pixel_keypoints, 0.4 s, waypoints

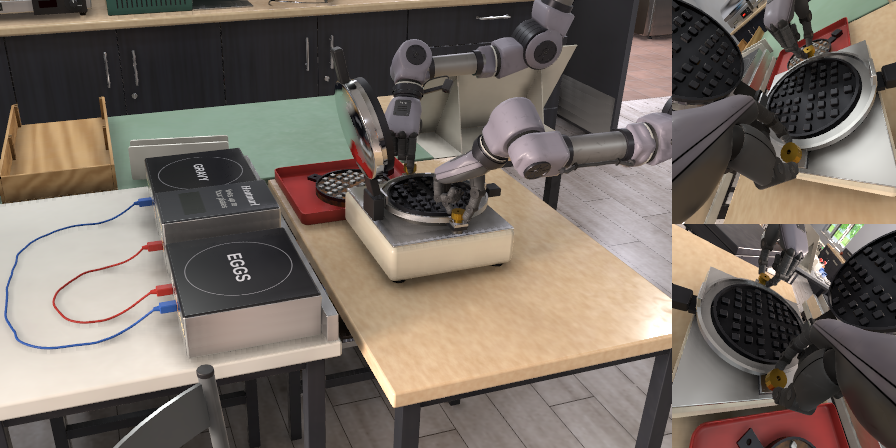R 153 -126 1619, 0 89 45, -23 44 -87, 9, tips 11 29 124, 22 62 124, 5 44 69, -11 40 61, -27 38 55. L 226 -23 1416, 1 89 45, 78 28 -56, 12, tips 15 -29 124, 22 -67 125, 5 -43 75, -11 -41 66, -27 -38 59. Base. Camera 747, 0 -89 -45

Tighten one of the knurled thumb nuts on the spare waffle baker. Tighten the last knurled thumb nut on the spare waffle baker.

R573329501574407497569412504t506519494i499484494m500500496r500500497l500501497 L624389501621483501619475501t502480493i498520493m500500495r500500495l500500497 B500500500
